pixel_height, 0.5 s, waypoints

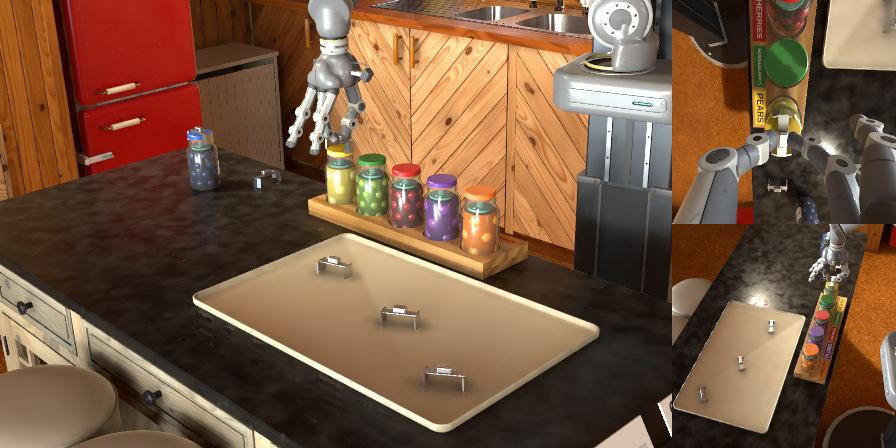R -23 628 2041, 0 100 0, -74 0 -67, 9, tips 0 -19 176, 30 95 177, 0 13 178, -30 108 170. Base. Camera 816, -2 38 92, 100 5 0

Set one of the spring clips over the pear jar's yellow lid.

R338138173500499499491t500503499i500509496m500495498r500503498 B500500500
